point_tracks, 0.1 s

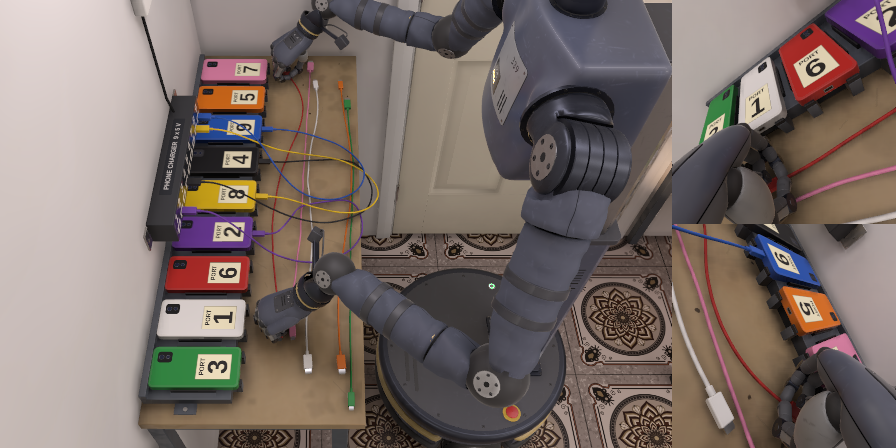R -119 -370 1666, -9 46 88, -84 44 -32, 0, tips 17 41 106, 19 53 107, 6 43 70, -10 40 62, -21 39 56. L -109 196 1267, -1 57 82, 99 -12 10, 0, tips 18 -41 106, 19 -53 107, 7 -44 69, -9 -40 61, -21 -40 56. Base. Camera 1144, 0 -58 -82
0: (289.7, 44.3, 1.560)
1: (291.4, 76.0, 1.669)
2: (284.7, 79.0, 1.663)
3: (0.017, 0.041, 0.106)
4: (0.019, 0.053, 0.107)
5: (0.006, 0.043, 0.070)
6: (-0.010, 0.040, 0.062)
7: (-0.021, 0.039, 0.056)
10: (274.4, 294.5, 1.169)
11: (283.7, 323.8, 1.268)
12: (273.4, 325.2, 1.266)
13: (0.018, -0.041, 0.106)
14: (0.019, -0.053, 0.107)
15: (0.007, -0.044, 0.069)
16: (-0.009, -0.040, 0.061)
17: (-0.021, -0.040, 0.056)
base: (0.000, 0.000, 0.000)

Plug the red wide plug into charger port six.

0: (289.8, 44.5, 1.561)
1: (291.9, 76.2, 1.670)
2: (285.1, 79.2, 1.663)
3: (0.021, 0.061, 0.091)
4: (0.023, 0.034, 0.094)
5: (0.006, 0.043, 0.067)
6: (-0.010, 0.040, 0.059)
7: (-0.020, 0.040, 0.054)
10: (274.5, 294.5, 1.170)
11: (284.2, 324.0, 1.269)
12: (274.0, 325.4, 1.267)
13: (0.021, -0.062, 0.091)
14: (0.024, -0.033, 0.093)
15: (0.007, -0.044, 0.066)
16: (-0.010, -0.040, 0.060)
17: (-0.021, -0.040, 0.054)
